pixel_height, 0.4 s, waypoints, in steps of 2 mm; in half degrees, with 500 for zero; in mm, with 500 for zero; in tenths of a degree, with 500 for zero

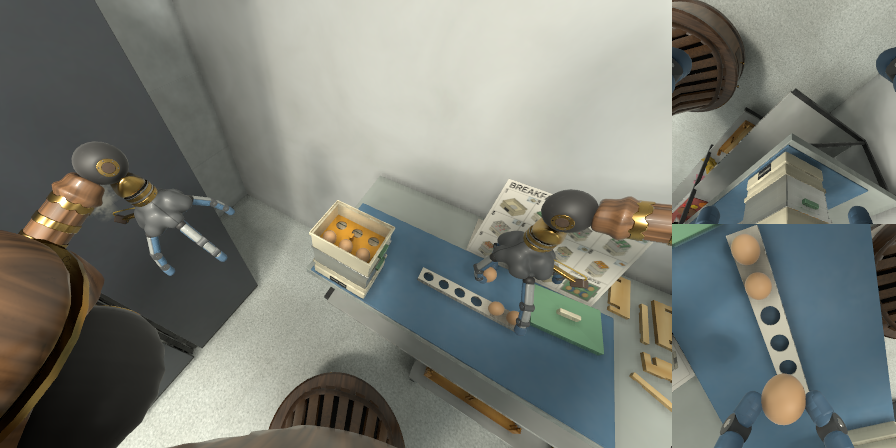R 448 653 311, 2 100 -2, -100 3 9, 161, tips 0 -142 158, 140 0 160, 1 39 179, -40 0 180. L -380 596 406, 27 96 3, -76 20 62, 195, tips 0 110 179, 110 0 179, 0 -110 179, -110 0 179. Base. Camera 1691, 0 79 61, 100 0 0

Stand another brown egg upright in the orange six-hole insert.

R469247560497449498486t500500500i500500500m497495498r507505498 L200238548 B500500500
